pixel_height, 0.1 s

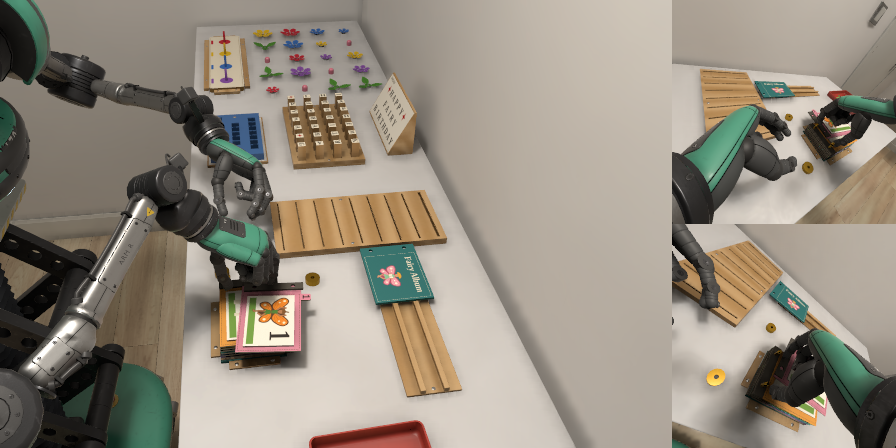R -124 662 693, 0 100 0, 99 0 16, 30, tips 15 17 124, 15 81 124, 6 44 74, -10 40 66, -21 39 59. L -156 638 839, -3 57 -82, -100 -1 3, 33, tips 15 -23 124, 24 -71 126, 7 -71 125, -10 -41 66, -22 -39 60. Base. Camera 719, 1 62 78, 100 -2 0

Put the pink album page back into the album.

R247279057500500500527t500482500i501525498m500500499r500500500l500501500 L237209081500500500501t500500500i500500500m500500500r500500499l500500500 B500500500
